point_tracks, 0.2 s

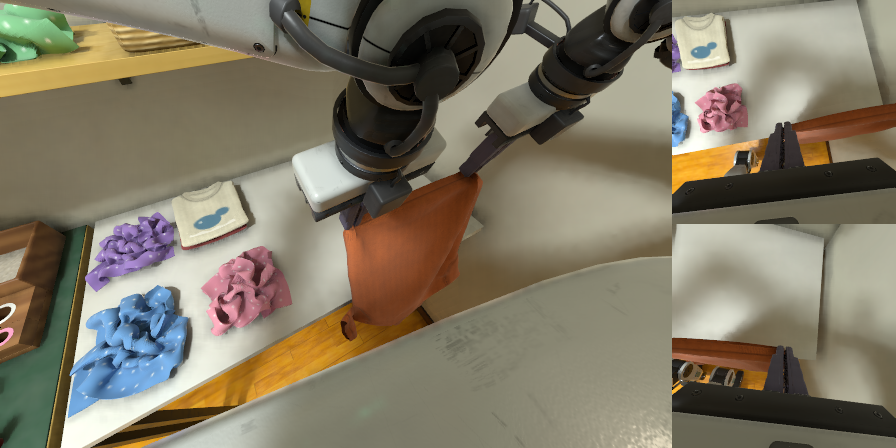R 251 -106 417, -2 31 95, 89 -42 16, 4. L 22 -8 341, -5 33 94, 89 -41 19, 3. Base. Head -20 52. Camera 1311, 0 -62 -79
0: (522.2, 117.1, 0.303)
1: (464.7, 168.6, 0.415)
2: (474.8, 163.8, 0.419)
10: (362.7, 176.4, 0.228)
11: (355.9, 214.5, 0.344)
12: (342.4, 220.7, 0.339)
base: (0.000, 0.000, 0.000)
head: (-0.348, 0.909)

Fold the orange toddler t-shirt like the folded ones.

0: (521.8, 117.1, 0.304)
1: (465.3, 168.3, 0.416)
2: (474.0, 164.1, 0.419)
10: (362.4, 176.2, 0.228)
11: (354.9, 214.8, 0.344)
12: (343.2, 220.2, 0.340)
base: (0.050, 0.000, 0.000)
